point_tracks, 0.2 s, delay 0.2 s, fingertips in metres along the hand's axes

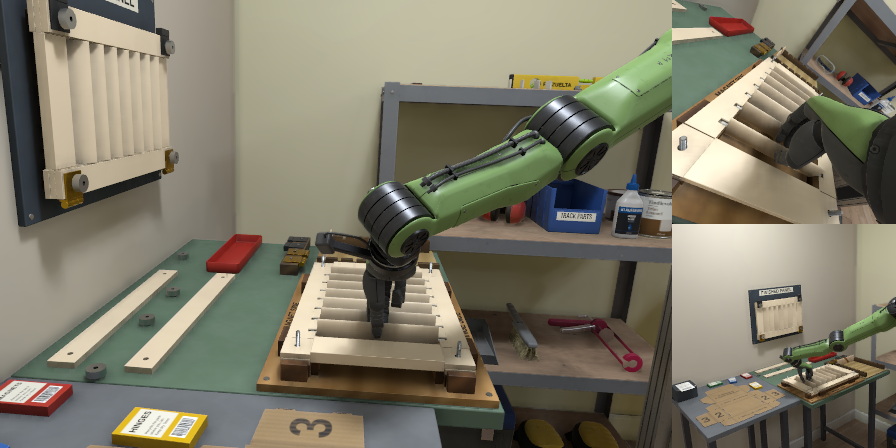R 61 145 748, -3 95 32, 12 -32 94, 13, tips 15 33 125, 24 61 126, 6 61 125, -10 40 65. Base. Camera 364, 4 -97 -23
0: (380.9, 245.5, 0.710)
1: (375.9, 327.7, 0.733)
2: (376.9, 316.5, 0.764)
3 thumb: (0.015, 0.033, 0.125)
4 index: (0.024, 0.061, 0.126)
5 middle: (0.006, 0.061, 0.125)
6 ring: (-0.010, 0.040, 0.065)
base: (0.000, 0.000, 0.000)

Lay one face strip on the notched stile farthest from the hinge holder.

0: (380.8, 239.5, 0.705)
1: (376.1, 326.5, 0.718)
2: (377.7, 306.8, 0.772)
3 thumb: (0.015, 0.018, 0.125)
4 index: (0.024, 0.076, 0.126)
5 middle: (0.006, 0.076, 0.125)
6 ring: (-0.010, 0.040, 0.066)
